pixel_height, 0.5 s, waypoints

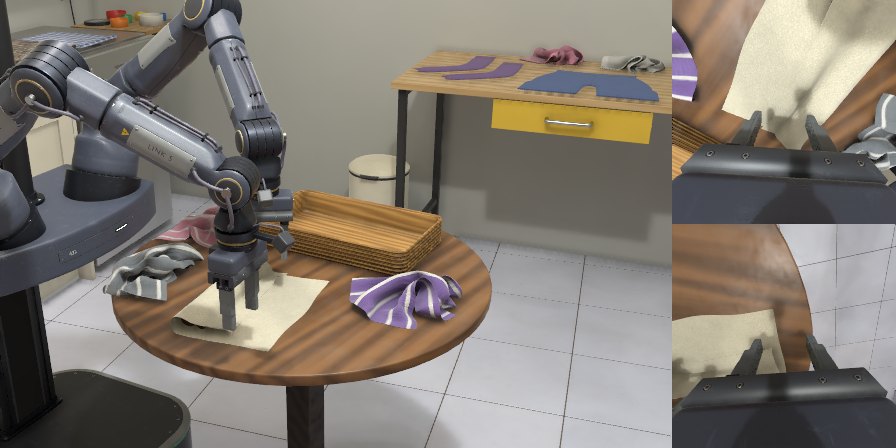R -155 654 1181, 0 100 0, -40 0 -92, 63. L -135 654 1405, 0 100 0, -100 0 -8, 63. Camera 731, 0 39 92, 100 0 0

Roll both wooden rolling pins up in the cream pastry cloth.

R247312071500500500498 L282251077500460500498
